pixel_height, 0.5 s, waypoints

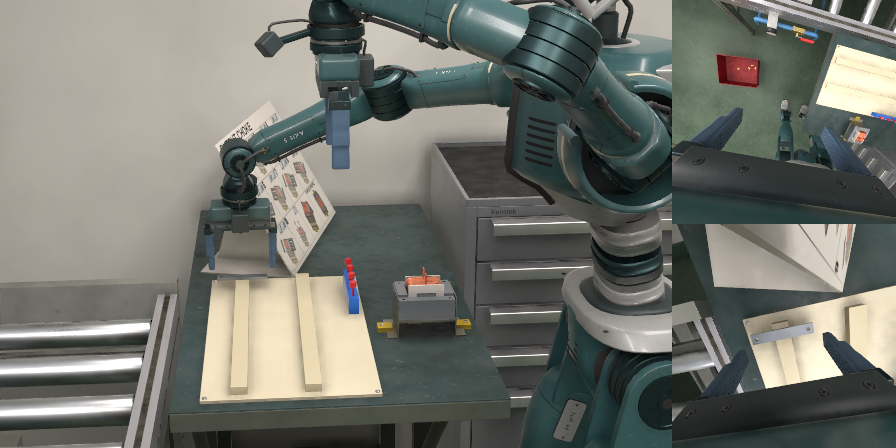R -187 734 2000, -1 100 7, 100 0 8, 104. L -2 346 1354, 0 100 0, -7 0 100, 110. Base. Camera 788, 0 31 95, 100 1 0

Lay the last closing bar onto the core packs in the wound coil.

R241275024500501501500 L336146442 B500500500
